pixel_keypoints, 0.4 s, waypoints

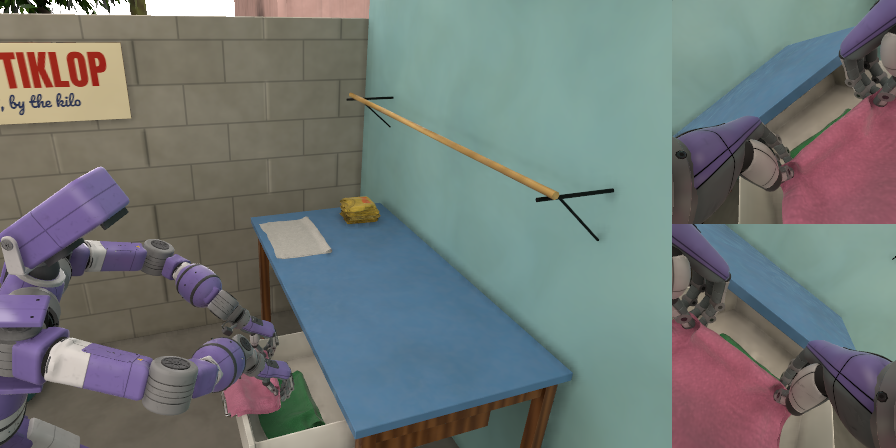R -165 477 1415, 2 90 43, 91 -20 37, 0, tips 19 44 122, 20 59 125, 4 55 124, -13 53 122. L -222 407 1562, 3 90 43, -97 13 -22, 0, tips 17 -43 123, 24 -58 125, 4 -57 125, -13 -52 121. Base. Camera 1804, 3 -91 -42

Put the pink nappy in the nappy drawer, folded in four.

R443708510443759510450755510t500524487i500481492m500493497r500499500 L429654509430701509436699508t502474487i496518493m500509496r500499500 B500500500
